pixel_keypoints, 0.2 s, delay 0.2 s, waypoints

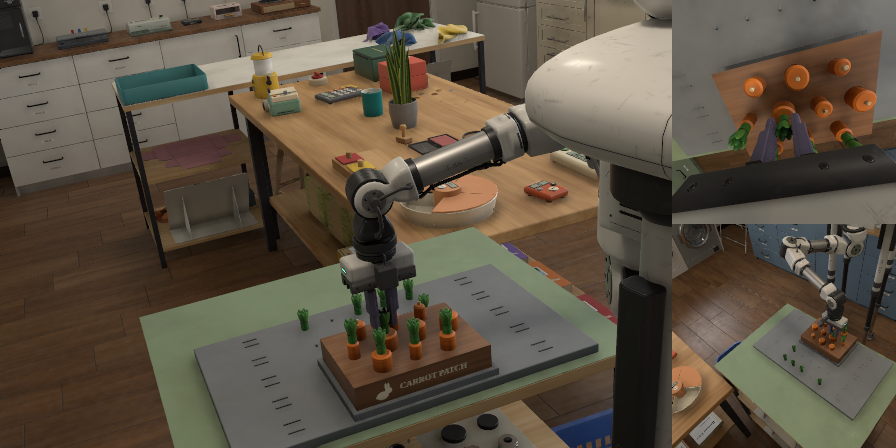R 79 156 1284, 12 91 40, 93 -24 27, 20. Base. Camera 784, -12 -91 -39

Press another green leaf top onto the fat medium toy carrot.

R539543500532646499561634501 B500500500
